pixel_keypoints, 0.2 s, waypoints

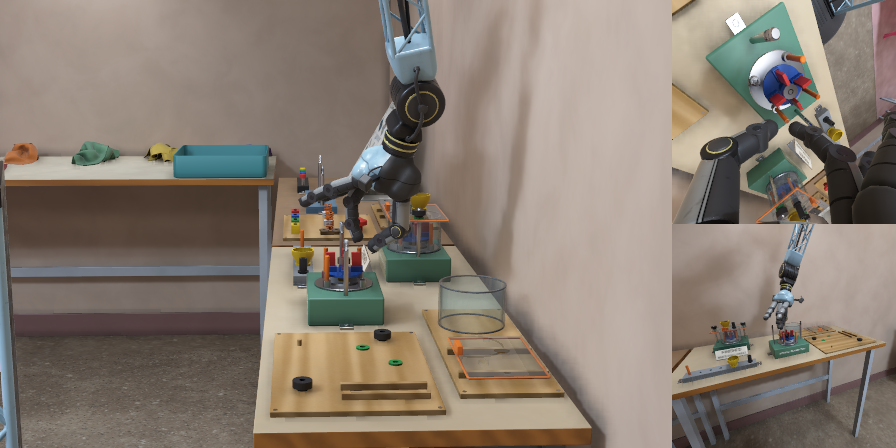R 55 21 1698, -28 83 47, -78 -49 39, 13, tips 0 -20 176, 30 124 157, 0 16 179, -30 121 160. Camera 484, 0 -98 -20

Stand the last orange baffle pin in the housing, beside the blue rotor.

R550429500536521500523509499t500500500i500500500m500500499r500504496
